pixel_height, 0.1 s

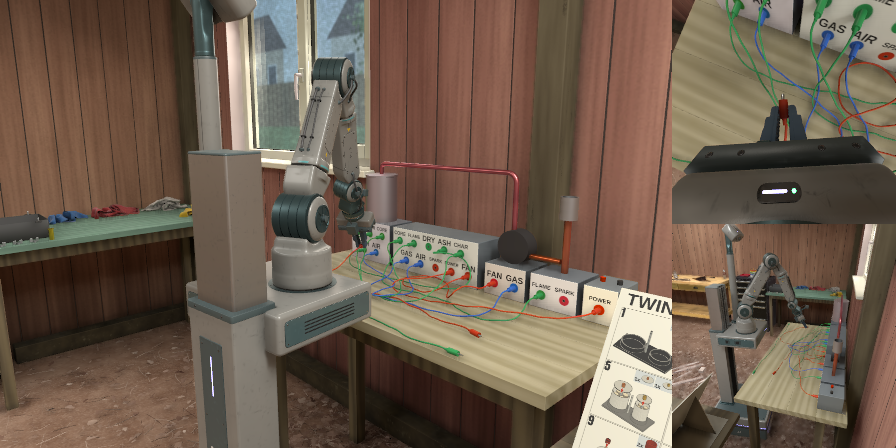R 77 394 1654, 20 86 46, 92 0 -40, 12. Base. Camera 522, 0 19 98, 100 2 0

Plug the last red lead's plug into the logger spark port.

R377246120500515500496 B500500500
